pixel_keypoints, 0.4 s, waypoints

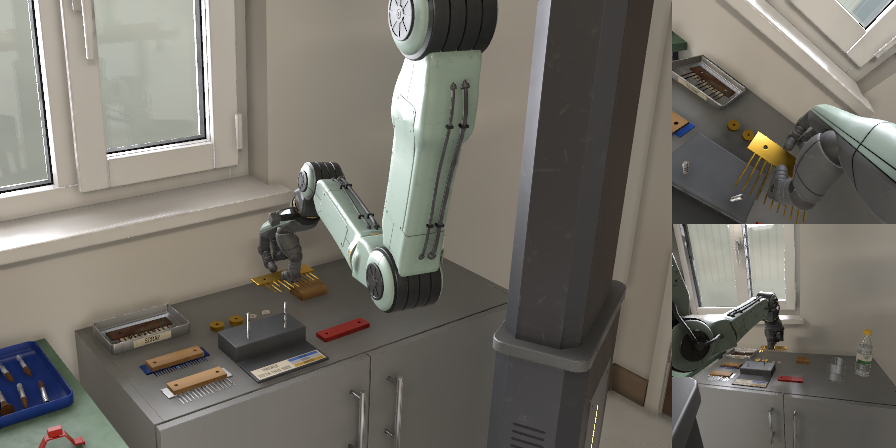R -112 107 1730, 1 94 34, -57 -27 77, 16, tips 23 32 129, 24 79 131, 8 54 75, -13 52 67. Base. Camera 1653, 2 -93 -36

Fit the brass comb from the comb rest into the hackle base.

R427523452431612455426607449t501509496i502490496m500499501r500500500 B500500500
